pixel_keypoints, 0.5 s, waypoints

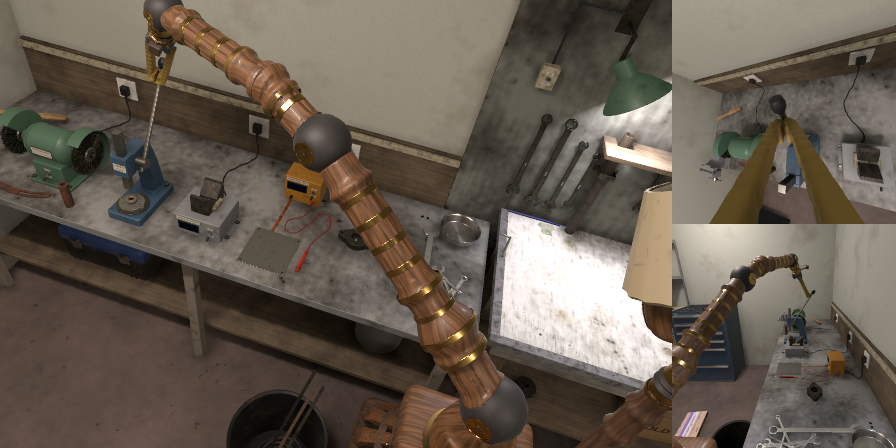R -545 -453 1493, -38 23 90, 87 41 26, 0. Camera 1227, 12 -71 -69

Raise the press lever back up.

R322250496311274493329288500
